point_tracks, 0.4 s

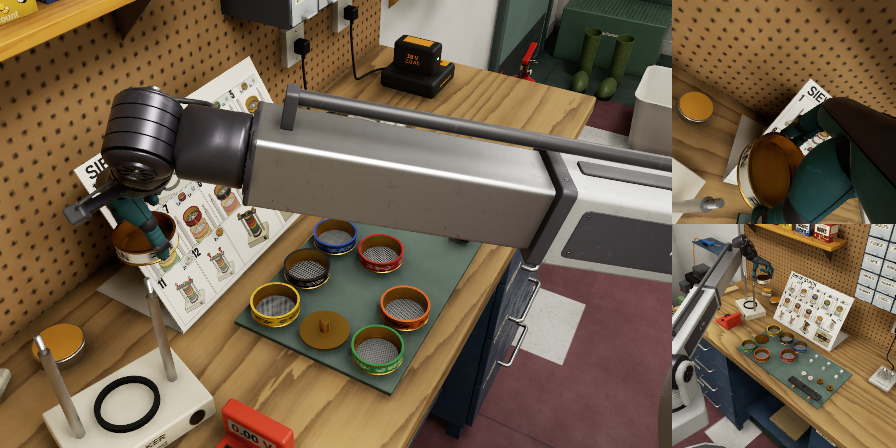R -241 10 811, 12 70 71, -65 -48 58, 72, tips 15 4 122, 24 91 122, 6 91 123, -8 29 64, -17 31 56. Base. Camera 794, 0 -77 -64
0: (107.0, 157.3, 0.726)
1: (160.5, 250.0, 0.784)
2: (124.8, 213.9, 0.838)
3: (0.015, 0.004, 0.122)
4: (0.024, 0.091, 0.122)
5: (0.006, 0.091, 0.123)
6: (-0.008, 0.029, 0.064)
7: (-0.017, 0.031, 0.056)
base: (0.000, 0.000, 0.000)

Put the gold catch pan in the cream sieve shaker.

0: (47.6, 199.7, 0.658)
1: (110.5, 290.9, 0.724)
2: (72.4, 260.0, 0.763)
3: (0.016, 0.024, 0.120)
4: (0.023, 0.082, 0.123)
5: (0.006, 0.083, 0.122)
6: (-0.008, 0.029, 0.063)
7: (-0.016, 0.031, 0.057)
